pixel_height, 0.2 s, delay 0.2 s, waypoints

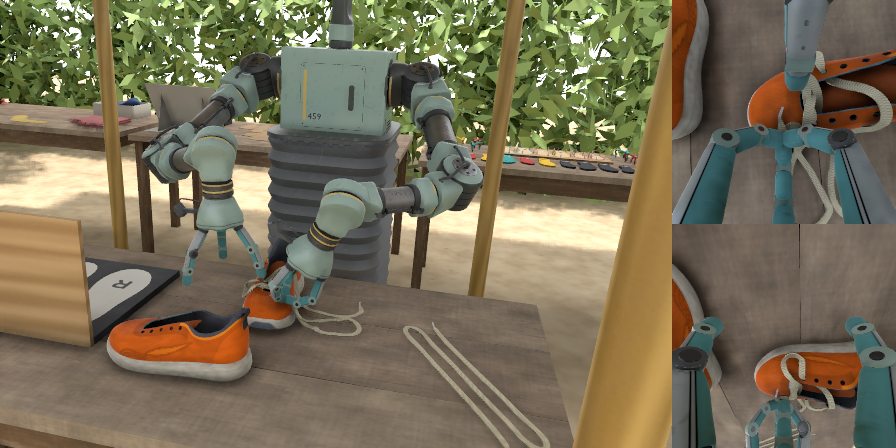R -206 444 1018, 6 100 -1, 73 -3 68, 142, tips 0 -82 146, 71 41 146, -70 41 147. L -80 486 968, -45 88 13, -17 -23 96, 0, tips 0 6 134, 6 -5 134, -5 -3 133. Base. Camera 535, 1 32 95, 100 -5 0

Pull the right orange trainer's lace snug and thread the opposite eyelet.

R219271086500493501500t500500500i500500500m500500500 L284300046500500500500t500493495i492505494m506505495 B500500500
